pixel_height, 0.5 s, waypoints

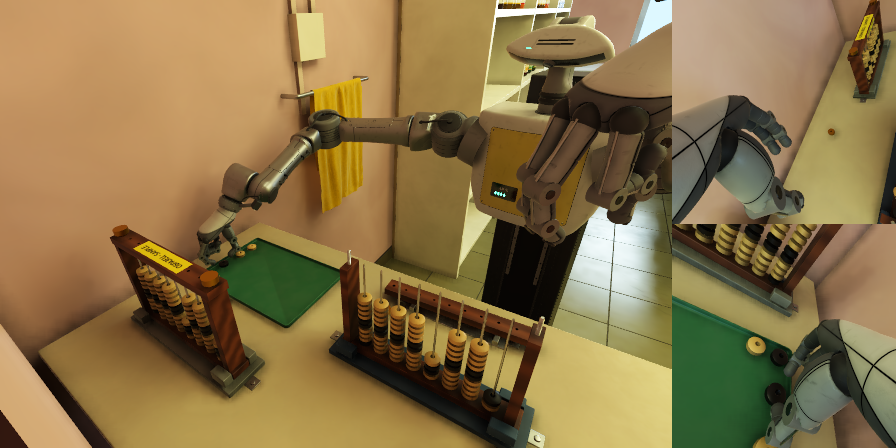R -353 552 799, 0 100 0, -78 0 -63, 22, tips 15 24 122, 17 77 124, 6 47 80, -10 43 71. L 193 144 249, 0 100 0, 97 0 26, 54, tips 13 -16 134, 26 -86 135, 6 -86 135, -11 -44 71. Base. Camera 577, -3 49 87, 100 6 0

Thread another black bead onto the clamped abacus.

R223264006500500500492t501505500i501495500m500500500r500500500 Lt500501500i500500500m500500500r500500500 B500500500
